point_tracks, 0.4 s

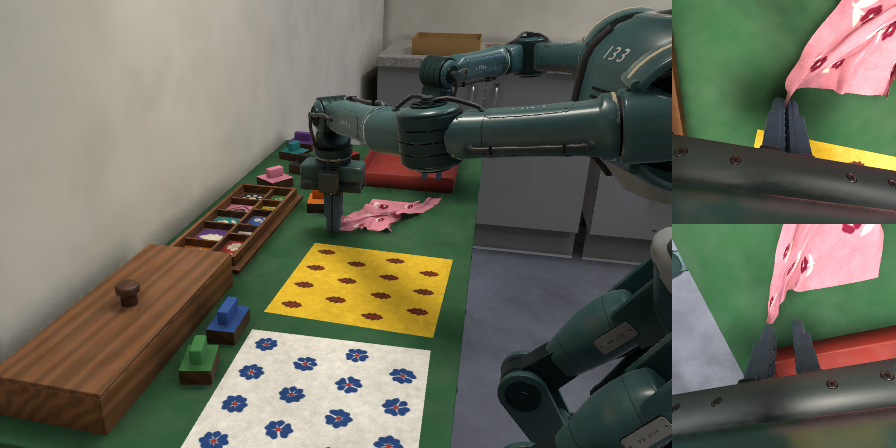R 201 -107 1326, 0 92 39, -97 -10 22, 19. L -4 0 1181, 1 92 40, 97 9 -23, 2. Base. Camera 490, 0 -92 -40
0: (434.7, 115.4, 1.279)
1: (440.2, 172.5, 1.321)
2: (421.7, 171.1, 1.330)
10: (332.2, 161.6, 1.133)
11: (338.3, 223.5, 1.178)
12: (327.0, 222.5, 1.183)
base: (0.000, 0.000, 0.000)

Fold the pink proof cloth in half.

0: (413.4, 112.8, 1.274)
1: (419.1, 170.2, 1.317)
2: (401.7, 168.8, 1.325)
10: (332.1, 161.6, 1.133)
11: (338.3, 223.5, 1.178)
12: (327.1, 222.5, 1.183)
